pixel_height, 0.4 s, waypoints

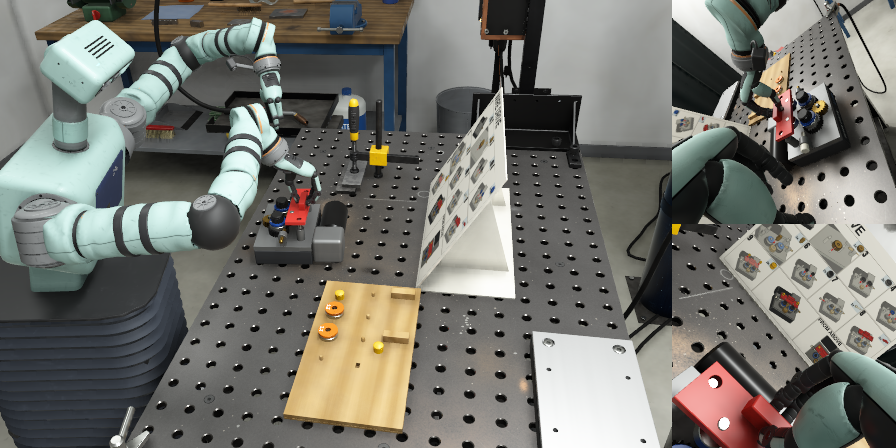R -106 698 1149, -3 100 1, 99 3 -11, 9, tips 13 27 104, 18 49 105, 3 50 105. L -181 622 1381, 0 100 0, -37 0 93, 18, tips 12 -18 104, 13 -61 106, 5 -36 62. Camera 814, -3 55 83, 100 5 0

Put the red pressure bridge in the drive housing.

R303199113500500500491t502514495i500491496m500496498 L273121193500500500499t500500500i500500500m500500500
